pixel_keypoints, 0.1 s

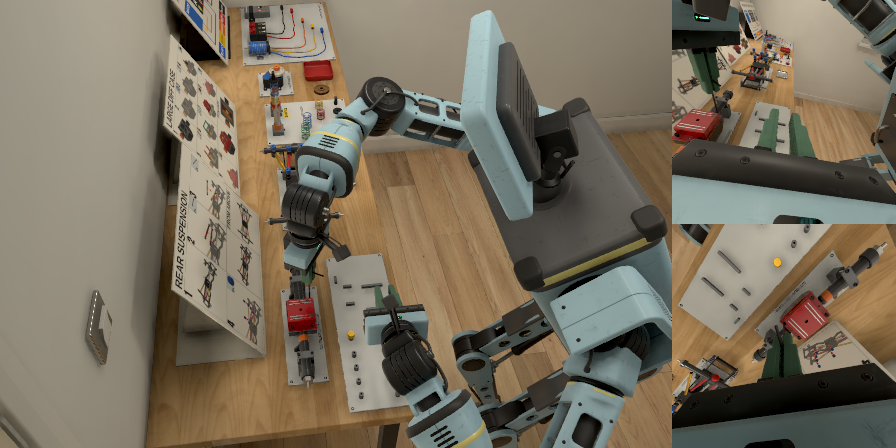R -57 108 1259, -1 68 73, -40 67 -63, 2. L 96 135 1189, -13 -50 85, 99 -9 10, 16. Base. Camera 1147, 0 -68 -73

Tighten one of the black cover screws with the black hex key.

R470519500471572499471582501 L561661500 B500500500
